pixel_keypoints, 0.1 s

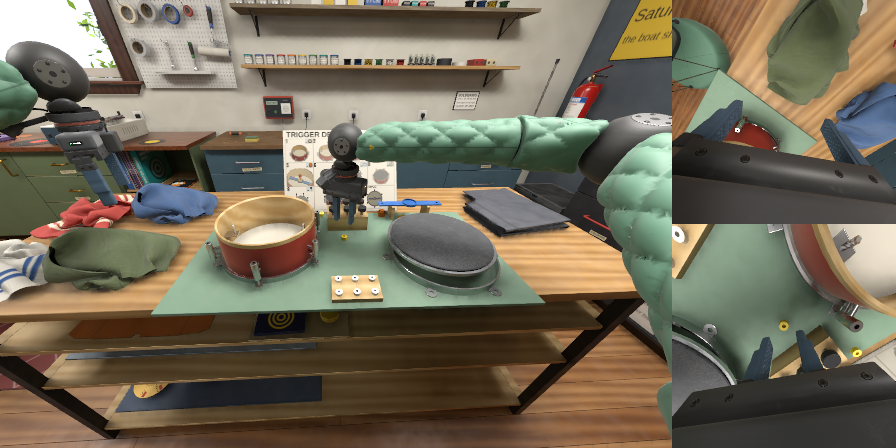R 23 -18 653, 0 85 53, -89 -24 38, 34. L -482 -77 494, 0 85 53, -48 -47 74, 110. Base. Head 1 32. Camera 421, 0 -84 -54

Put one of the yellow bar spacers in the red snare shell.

R508446529516505527499499526 L247359499 B500500500 E501500
